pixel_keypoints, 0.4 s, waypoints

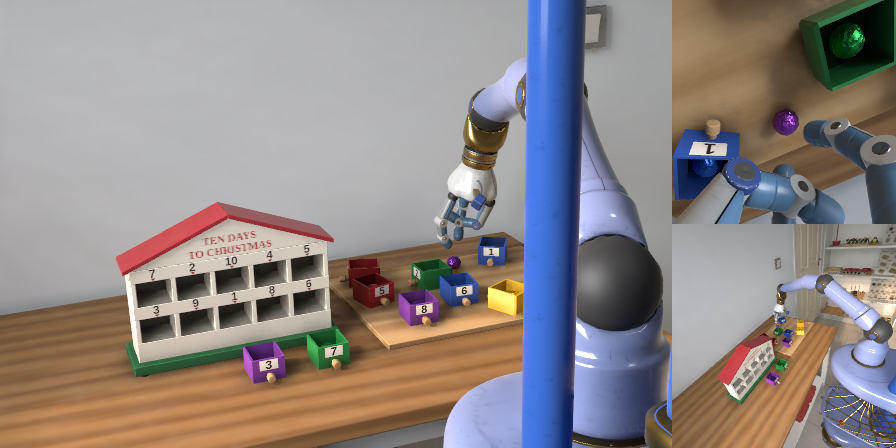R 225 28 1813, -15 89 42, -84 -34 42, 36, tips 0 28 103, 22 13 147, -22 12 147. Base. Camera 683, -5 -95 -32

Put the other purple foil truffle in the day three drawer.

R636461507637559506608541507t500500500i500500500m500500500
